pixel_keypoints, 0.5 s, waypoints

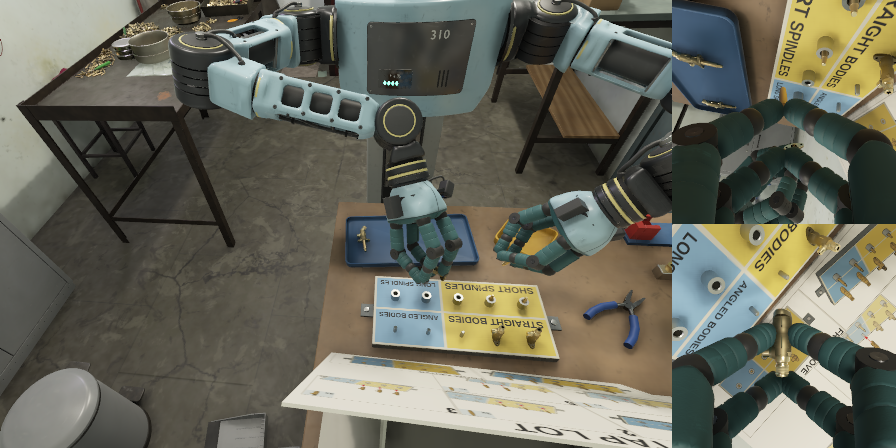R 140 71 538, 23 97 5, 56 -9 -82, 4, tips 19 -11 131, 19 9 130, -19 3 129, -19 -6 129. L 265 45 546, -60 48 64, 7 83 -56, 0, tips 19 7 131, 19 -8 131, -19 -5 130, -19 6 130. Base. Camera 567, -6 -67 -74

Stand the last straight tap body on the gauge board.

R639502495626625429640628459t500524487i501467477m500470477r500530478 L761492442700580469696563474t500491495i500513493m500512493r500487494 B500500500
